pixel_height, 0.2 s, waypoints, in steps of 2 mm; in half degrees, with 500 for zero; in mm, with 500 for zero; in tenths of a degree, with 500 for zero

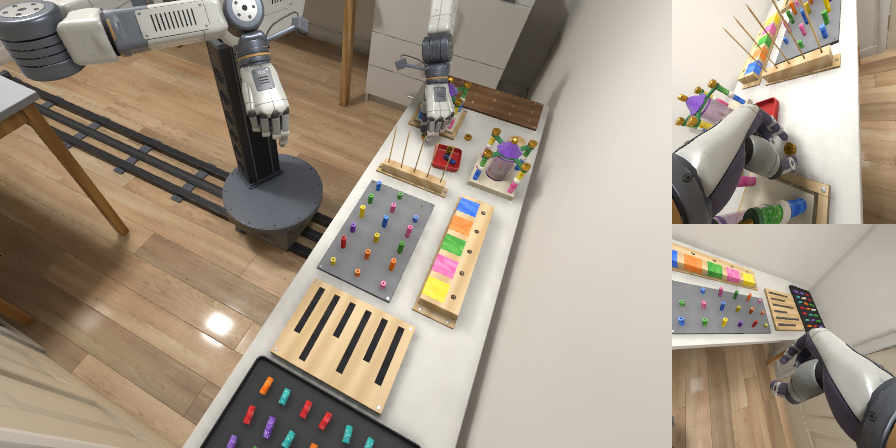R -101 507 589, 0 100 0, 38 0 -92, 17, tips 15 24 125, 15 69 126, 6 43 74, -10 40 66, -22 39 60. L 287 695 828, 0 100 0, -14 0 99, 15, tips 15 -25 125, 15 -68 126, 6 -43 74, -10 -41 66, -22 -39 59. Base. Camera 1517, 3 81 58, 100 -4 0

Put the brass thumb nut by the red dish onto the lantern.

R278133505500500500501t500500500i500500500m500500500r500500500l500500499 L424134408500500500499t500500500i500501500m500500500r500500500l500500500 B500500500
